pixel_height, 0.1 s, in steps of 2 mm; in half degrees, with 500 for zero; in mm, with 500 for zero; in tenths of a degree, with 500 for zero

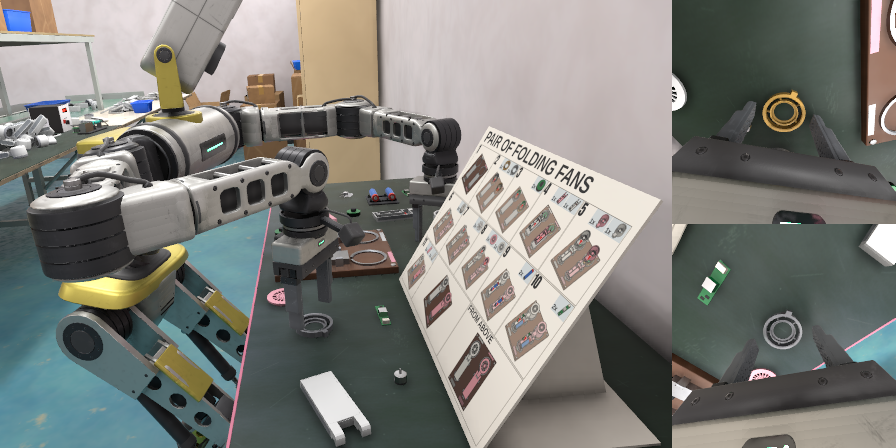R -56 369 684, 0 100 0, -44 0 -90, 76. L 190 387 984, 0 100 0, -89 0 46, 76. Base. Camera 1155, -2 33 94, 100 5 0

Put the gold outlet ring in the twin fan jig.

L438237384500500500474 B500500500
